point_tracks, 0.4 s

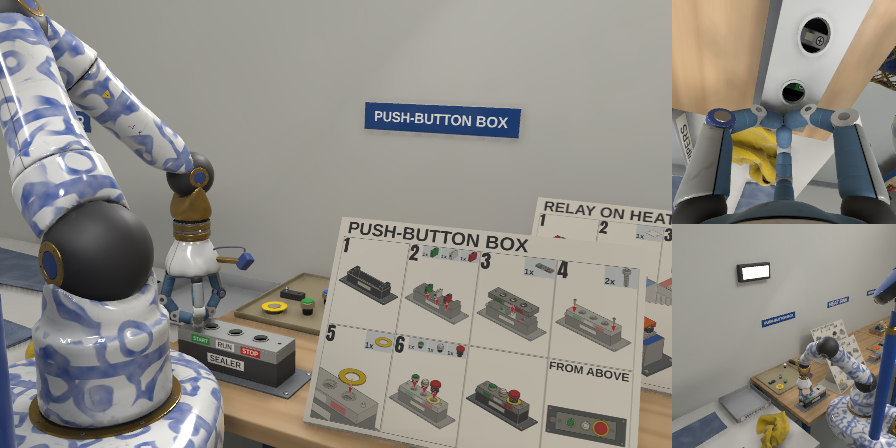R -237 167 1026, -2 98 22, -63 16 -76, 4, tips 0 -10 132, 9 4 132, -9 5 132. Base. Camera 468, 3 -97 -23
0: (191.7, 253.6, 1.000)
1: (199.5, 320.7, 1.035)
2: (187.9, 324.6, 1.017)
3: (0.000, -0.010, 0.132)
4: (0.009, 0.004, 0.132)
5: (-0.009, 0.005, 0.132)
base: (0.000, 0.000, 0.000)

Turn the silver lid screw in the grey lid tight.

0: (191.4, 253.9, 1.000)
1: (195.5, 319.5, 1.042)
2: (191.6, 326.6, 1.011)
3: (0.000, -0.014, 0.132)
4: (0.012, 0.006, 0.132)
5: (-0.011, 0.007, 0.132)
